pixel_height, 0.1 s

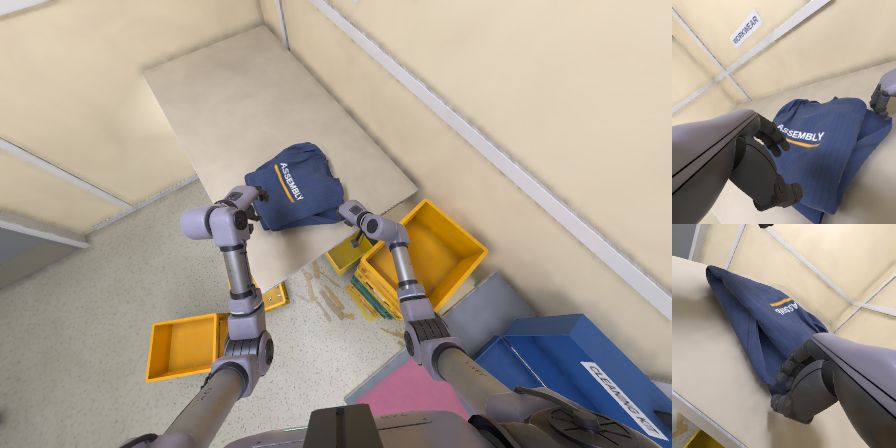R 30 802 333, -13 98 16, -62 -21 75, 15, tips 15 32 124, 22 62 125, 5 62 125, -12 62 122, -32 64 109. L -239 646 306, 11 99 12, -20 14 -97, 47, tips 15 -16 124, 23 -78 125, 5 -78 125, -14 -78 122, -35 -78 110. Base. Camera 834, 0 93 36, 100 0 0

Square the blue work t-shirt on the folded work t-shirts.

R343218039497500500505t500496500i500503500m500503500r500503500l499503500 L260207188500500500501t500500500i500500500m500500500r500500500l500500500 B500500500
